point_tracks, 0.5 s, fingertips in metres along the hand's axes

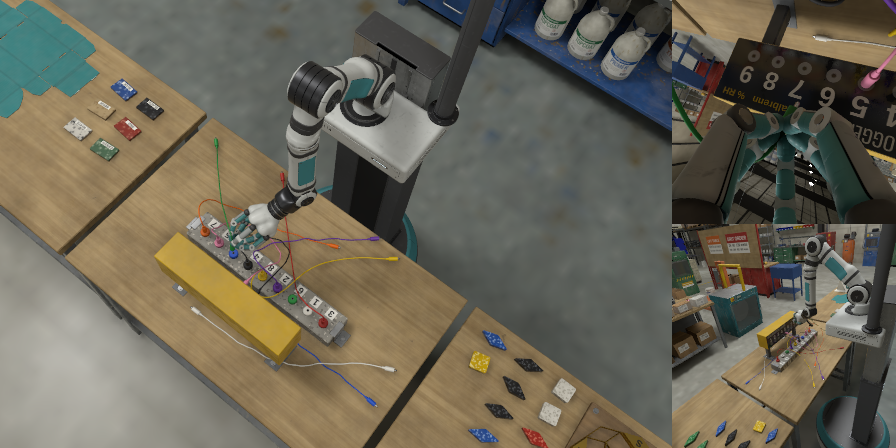R -286 49 1849, -76 56 32, 16 65 -74, 8, tips 0 -12 145, 9 -4 144, 6 9 144, -6 12 144, -11 -6 144. Base. Camera 1965, 6 -42 -90
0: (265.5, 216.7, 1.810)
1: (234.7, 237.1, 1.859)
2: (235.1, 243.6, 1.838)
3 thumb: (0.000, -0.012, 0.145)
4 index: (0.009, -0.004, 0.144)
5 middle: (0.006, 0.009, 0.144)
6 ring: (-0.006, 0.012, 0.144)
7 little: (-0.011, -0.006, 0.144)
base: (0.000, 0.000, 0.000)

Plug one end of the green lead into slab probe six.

0: (298.2, 234.4, 1.808)
1: (272.1, 263.3, 1.848)
2: (275.2, 268.0, 1.836)
3 thumb: (0.000, -0.009, 0.143)
4 index: (0.005, -0.002, 0.141)
5 middle: (0.004, 0.004, 0.141)
6 ring: (-0.004, 0.005, 0.140)
7 little: (-0.006, -0.002, 0.141)
